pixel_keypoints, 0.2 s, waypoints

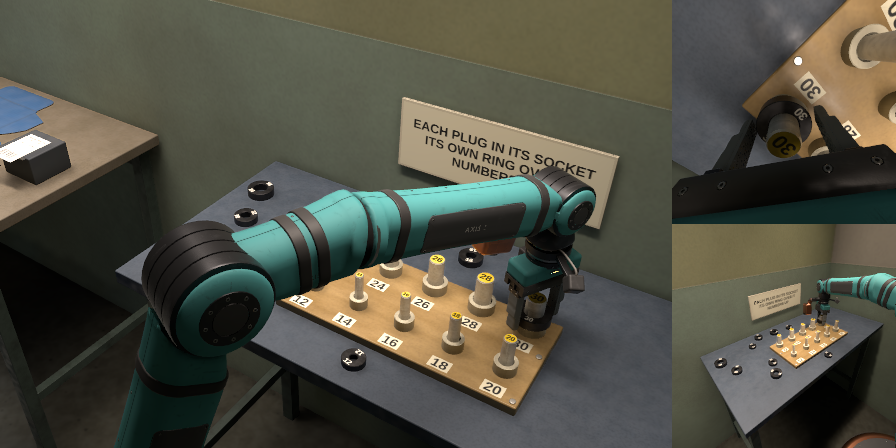R 326 148 1169, 0 82 58, -90 26 -36, 72. Camera 830, 0 -82 -58

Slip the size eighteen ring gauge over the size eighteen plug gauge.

R709534492
